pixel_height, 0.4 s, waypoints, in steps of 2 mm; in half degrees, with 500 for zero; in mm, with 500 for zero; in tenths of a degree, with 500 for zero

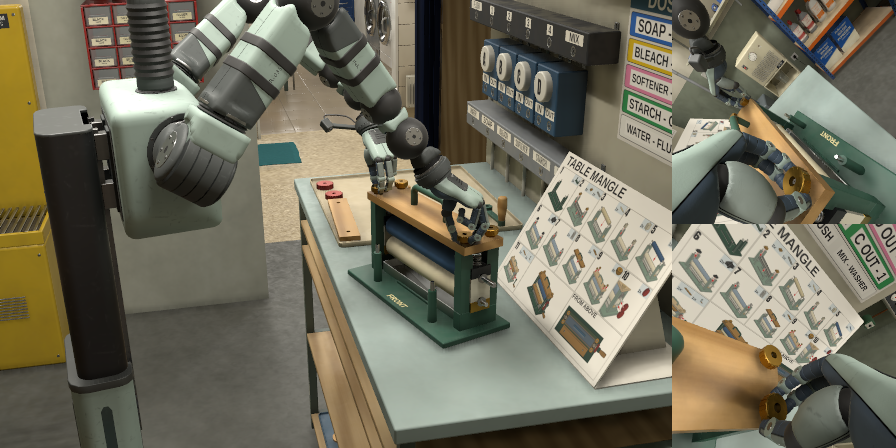R 204 546 1280, 0 100 -1, 98 0 -19, 16, tips 11 25 104, 18 55 106, 2 52 104, -8 37 47. L 71 547 1549, 5 100 -2, -38 3 93, 16, tips 14 -25 104, 19 -56 105, 4 -51 104, -9 -36 47. Base. Camera 1605, -1 38 93, 100 3 0

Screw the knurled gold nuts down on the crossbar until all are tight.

R463234529500505501485t510534483i499477490m503486494r500500500 L378186529500503500485t501467483i498519493m500512494r500500500 B500500500
